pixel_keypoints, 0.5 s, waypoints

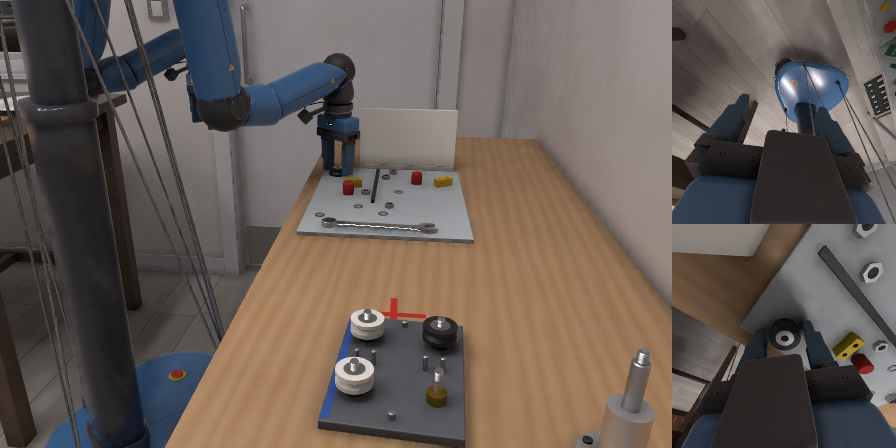R 4 -134 1364, 0 92 39, 69 28 -67, 53. L -350 -275 1544, 0 92 38, 58 31 -75, 94. Base. Camera 427, 0 -92 -38

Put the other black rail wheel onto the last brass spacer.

R501339500493411494509419505 L365277500 B500500500
